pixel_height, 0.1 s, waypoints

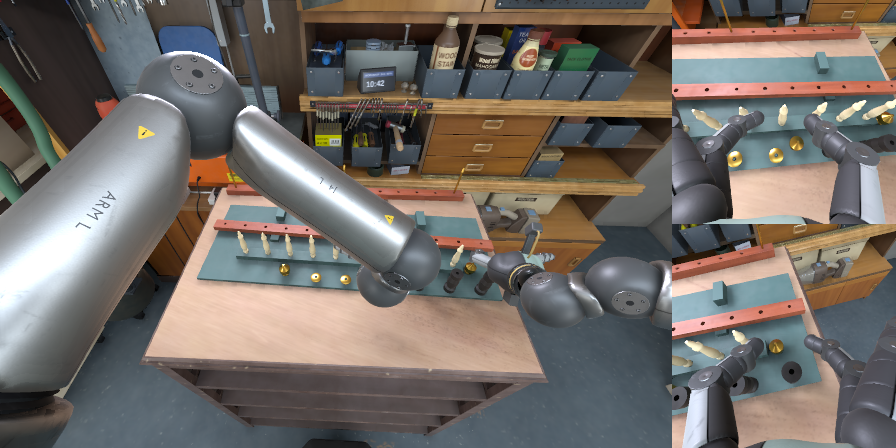R 350 522 374, 19 62 76, 97 0 -24, 42, tips 0 -31 145, 23 101 131, 0 29 147, -23 102 129. L 108 503 398, 18 62 77, 98 -1 -22, 42, tips 0 31 145, 23 -102 129, 0 -29 146, -23 -103 129. Base. Head 3 48. Camera 647, 0 74 67, 100 0 0

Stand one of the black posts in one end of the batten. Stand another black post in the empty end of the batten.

R497271119499500501501t500500500i500502498m500500500r500500500 L416260143500499500501t500500500i500501500m500500500r500500500 B501500500
